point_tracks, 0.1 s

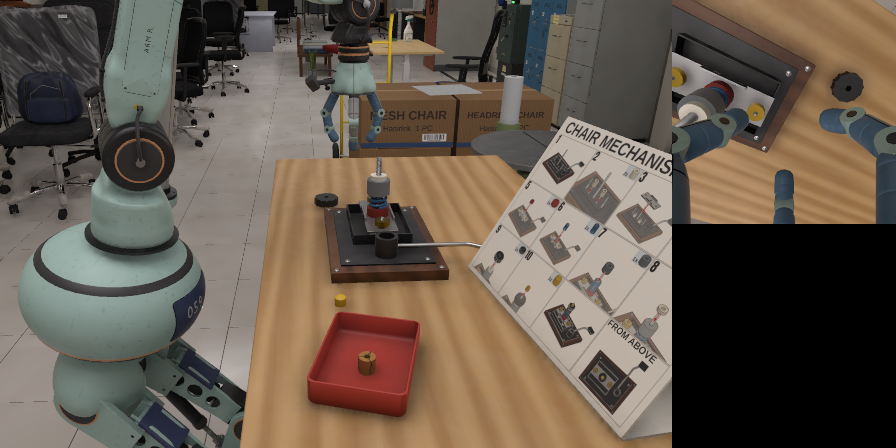R 33 -172 1135, 0 92 39, 1 -39 92, 66, tips 0 -41 147, 35 21 146, -35 21 146. Base. Camera 1304, 0 -92 -39
0: (352.4, 75.7, 1.088)
1: (352.2, 142.5, 1.096)
2: (351.3, 131.8, 1.174)
3: (0.000, -0.041, 0.147)
4: (0.035, 0.021, 0.146)
5: (-0.035, 0.021, 0.146)
base: (0.000, 0.000, 0.000)

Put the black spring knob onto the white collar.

0: (342.4, 88.2, 1.130)
1: (349.2, 152.1, 1.141)
2: (334.8, 141.4, 1.215)
3: (0.000, -0.041, 0.146)
4: (0.036, 0.021, 0.146)
